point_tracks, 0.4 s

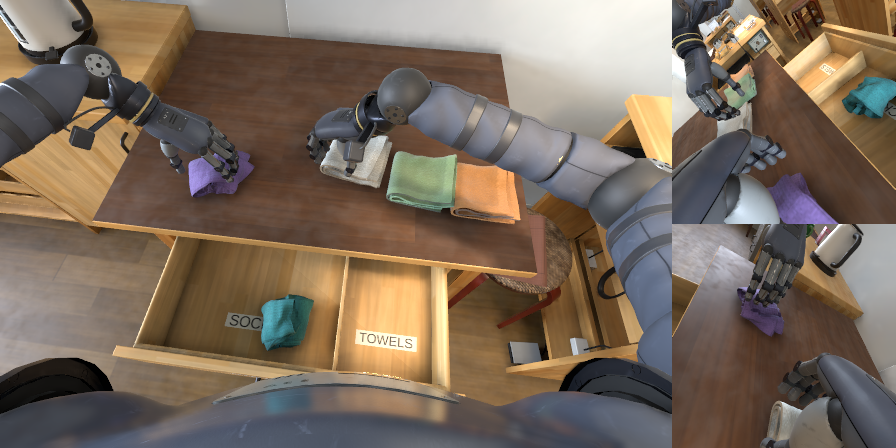R -5 -118 640, -1 48 88, -85 -47 25, 50, tips 15 14 125, 21 79 125, 4 79 125, -13 80 122, -28 82 109. L -256 -103 639, 0 47 88, -99 -14 8, 86, tips 15 3 125, 21 -98 126, 4 -98 126, -13 -99 122, -28 -97 106. Base. Head 0 62. Camera 1396, 0 -47 -88
0: (332.5, 115.2, 0.535)
1: (347.8, 170.2, 0.631)
2: (317.2, 155.0, 0.648)
3: (0.015, 0.014, 0.125)
4: (0.021, 0.079, 0.125)
5: (0.004, 0.079, 0.125)
6: (-0.013, 0.080, 0.122)
7: (-0.028, 0.082, 0.109)
10: (177.1, 124.9, 0.533)
11: (177.5, 166.8, 0.643)
12: (229.7, 173.6, 0.635)
13: (0.015, 0.003, 0.125)
14: (0.021, -0.098, 0.126)
15: (0.004, -0.098, 0.126)
16: (-0.013, -0.099, 0.122)
17: (-0.028, -0.097, 0.106)
base: (0.000, 0.000, 0.000)
head: (0.000, 1.082)

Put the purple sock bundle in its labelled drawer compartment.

0: (332.5, 115.2, 0.535)
1: (347.8, 170.3, 0.631)
2: (317.1, 155.0, 0.649)
3: (0.015, 0.013, 0.125)
4: (0.021, 0.080, 0.125)
10: (178.3, 123.2, 0.541)
11: (176.1, 164.7, 0.651)
12: (232.5, 171.9, 0.642)
13: (0.014, 0.027, 0.115)
14: (0.021, -0.122, 0.115)
15: (0.004, -0.120, 0.116)
16: (-0.013, -0.120, 0.113)
17: (-0.028, -0.114, 0.095)
